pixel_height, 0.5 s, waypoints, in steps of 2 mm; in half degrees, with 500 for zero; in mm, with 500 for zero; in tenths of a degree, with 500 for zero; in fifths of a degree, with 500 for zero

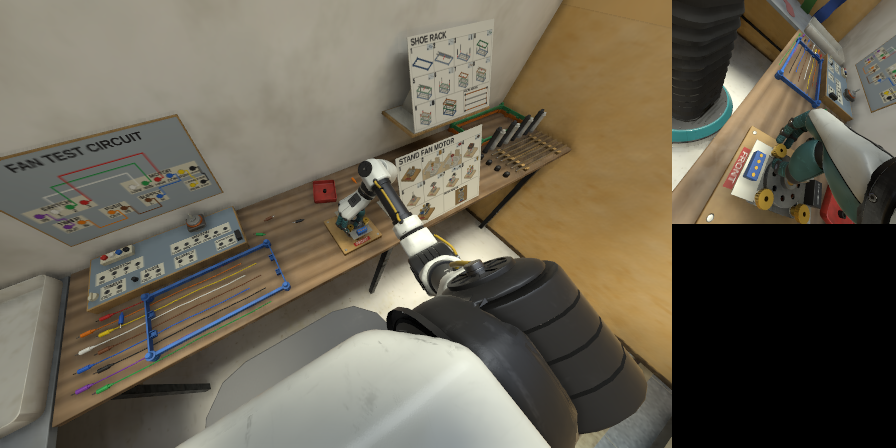R 53 658 452, 1 100 1, -89 1 -45, 23, tips 14 28 124, 24 66 125, 6 66 125, -10 40 61, -22 39 56. Base. Head -29 55. Camera 1553, 0 82 57, 100 0 0

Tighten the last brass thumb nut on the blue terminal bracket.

R350225448499482500499t500502500i500498500m500498501r500500503l501499503 B500500500
